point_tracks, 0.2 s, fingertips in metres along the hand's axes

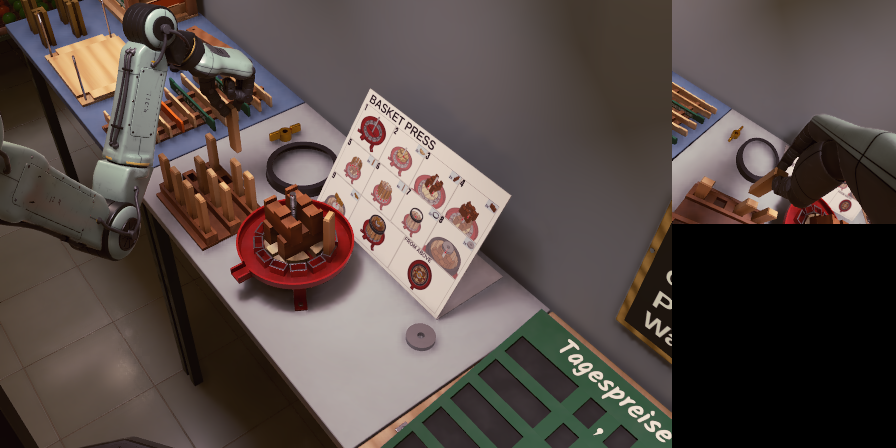R -205 -231 1413, 3 68 73, 86 -39 33, 0, tips 19 41 148, 22 67 150, 8 53 76, -13 51 68. Base. Camera 1103, 0 -70 -72
0: (221.6, 52.8, 1.325)
1: (225.7, 106.7, 1.410)
2: (234.9, 103.3, 1.416)
3 thumb: (0.019, 0.041, 0.148)
4 index: (0.022, 0.067, 0.150)
5 middle: (0.008, 0.053, 0.076)
6 ring: (-0.013, 0.051, 0.068)
base: (0.000, 0.000, 0.000)

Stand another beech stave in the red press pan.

0: (246.2, 63.7, 1.301)
1: (248.8, 117.9, 1.386)
2: (258.1, 114.3, 1.392)
3 thumb: (0.021, 0.053, 0.144)
4 index: (0.024, 0.056, 0.146)
5 middle: (0.008, 0.054, 0.076)
6 ring: (-0.013, 0.052, 0.067)
